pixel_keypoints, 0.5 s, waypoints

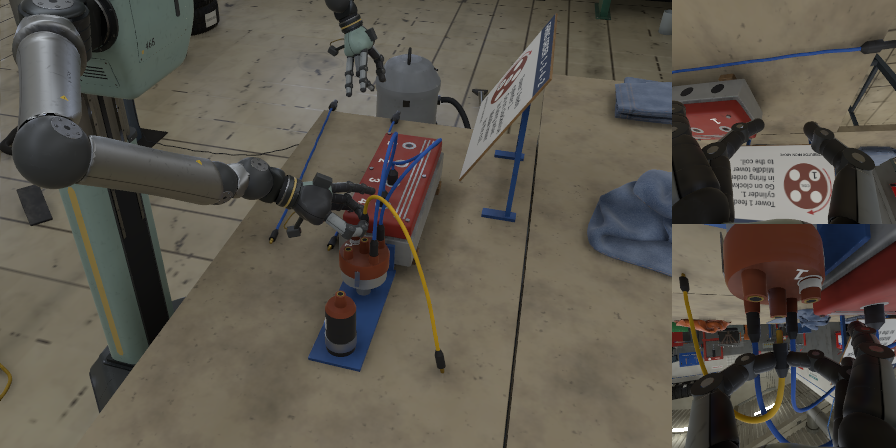R 59 -5 1197, 90 33 30, -5 -59 81, 9, tips 0 -17 128, 23 78 145, 0 10 130, -23 78 145. L 107 -383 1680, 42 85 32, 50 -51 70, 45, tips 0 32 145, 23 -103 129, 0 -31 146, -23 -102 129. Base. Camera 1682, -1 -81 -59

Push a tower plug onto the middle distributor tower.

R473478511530511513529503507t500508496i500500500m500485490r500499500 L520223501544279500533292500t500500500i500499499m500500500r500501500 B500500500
